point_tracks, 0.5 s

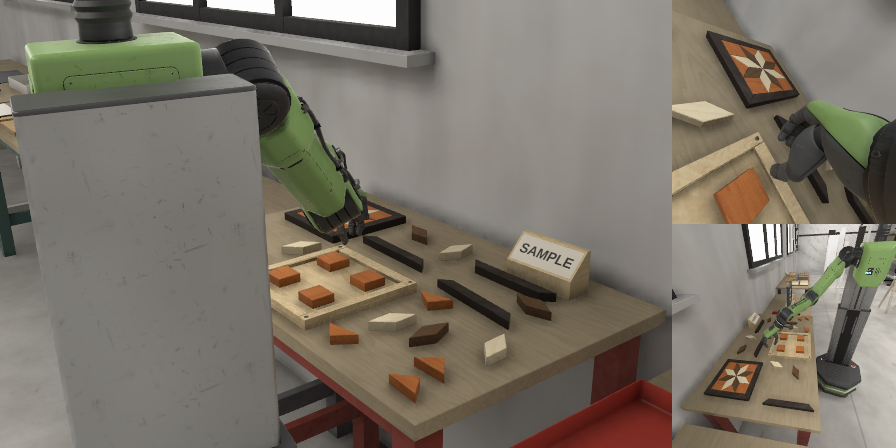R 31 22 1734, 15 94 31, 45 -34 83, 38, tips 15 20 125, 24 73 125, 6 73 125, -10 40 66. Base. Camera 683, -4 -94 -34
0: (341.2, 181.3, 1.697)
1: (343.3, 237.3, 1.710)
2: (354.6, 228.2, 1.758)
3: (0.015, 0.020, 0.125)
4: (0.024, 0.073, 0.125)
5: (0.006, 0.073, 0.125)
6: (-0.010, 0.040, 0.066)
base: (0.000, 0.000, 0.000)

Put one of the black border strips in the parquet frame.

0: (341.2, 182.2, 1.702)
1: (343.4, 238.1, 1.715)
2: (354.6, 229.2, 1.762)
3: (0.015, 0.021, 0.124)
base: (0.111, -0.010, -0.180)
